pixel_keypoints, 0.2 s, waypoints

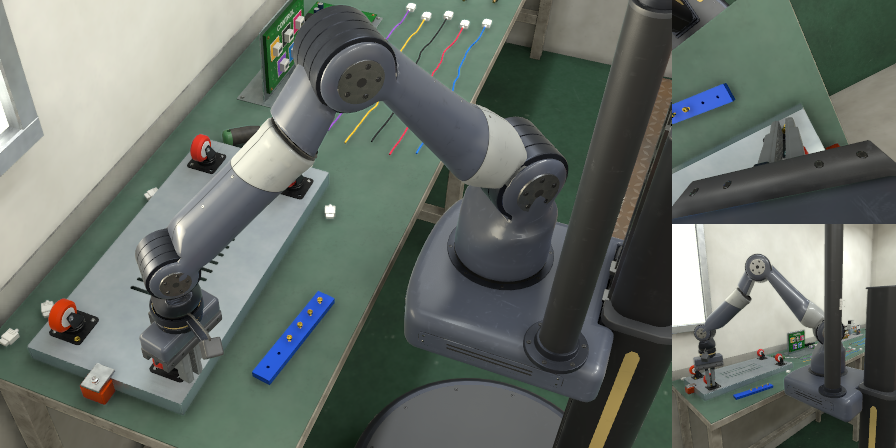R -208 208 1220, 0 71 70, -57 58 -58, 8. Base. Camera 1049, 0 -71 -70

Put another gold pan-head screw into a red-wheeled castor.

R333637517349707514340722518 B500500500
